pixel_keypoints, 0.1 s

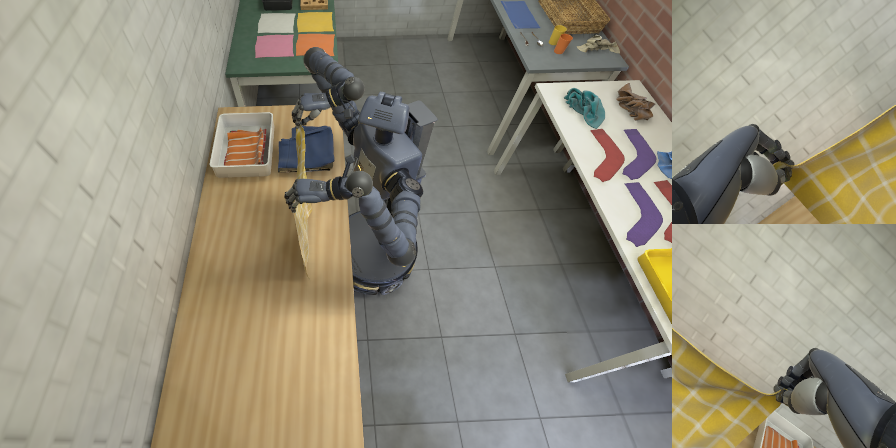R -126 -347 1258, -49 51 71, -87 -17 -47, 0, tips 13 45 124, 21 53 126, 4 53 127, -13 47 122, -28 49 109. L -123 -69 1089, -50 43 75, 86 31 39, 0, tips 13 -44 123, 22 -53 125, 4 -55 125, -13 -48 122, -28 -50 109. Base. Camera 1423, -1 -53 -85

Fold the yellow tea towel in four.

R472318513460357512454354512t503514494i498487495m501492496r500501500l500501500 L468441517455472516449469516t503489496i499508497m500504498r500500500 B500500500
